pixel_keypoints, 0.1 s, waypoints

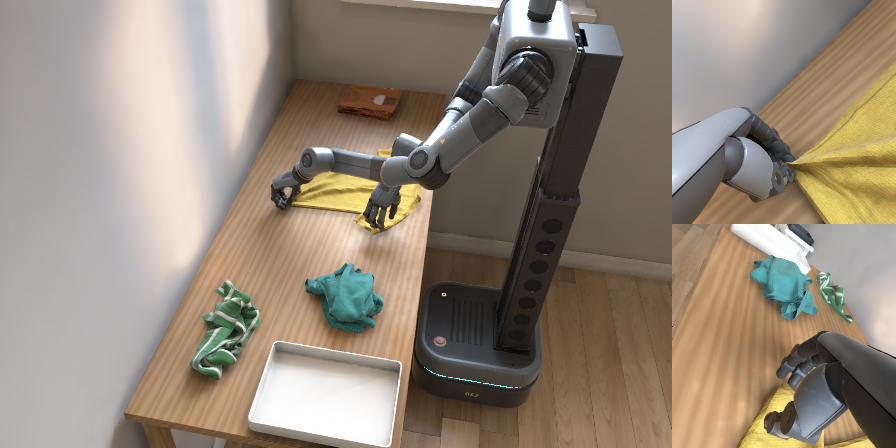R 146 -11 1774, 0 74 67, -65 51 -56, 43, tips 16 18 124, 26 77 125, 6 77 125, -15 77 121. L -148 -70 1864, -1 75 66, 93 24 -26, 0, tips 18 -44 121, 25 -58 124, 6 -55 123, -13 -52 121. Base. Camera 1208, 1 -75 -66

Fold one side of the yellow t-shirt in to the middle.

R550447501555486501542502500t500499500i500500500m500500500r500500500 L450418500455467499448463501t504474486i498520491m500507497r500500500 B500500500
